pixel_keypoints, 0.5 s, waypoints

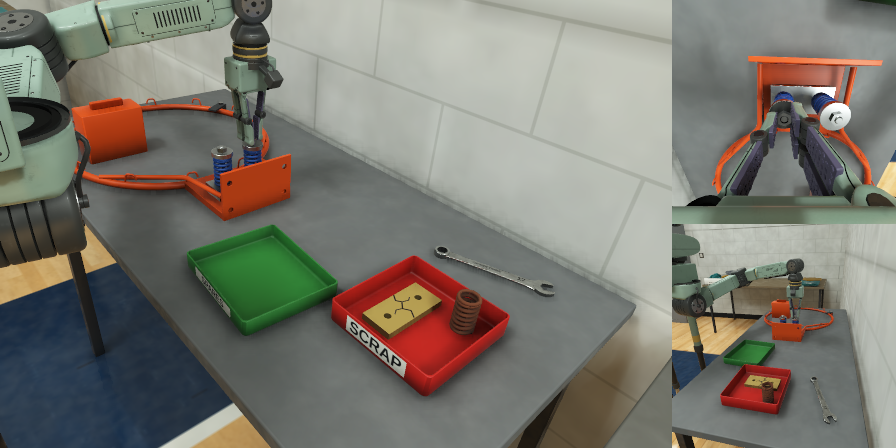R -169 -185 1017, -7 84 54, -73 33 -60, 16. Base. Camera 536, 7 -84 -54

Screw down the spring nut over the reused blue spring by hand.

R414273500422365484409360514 B499500500
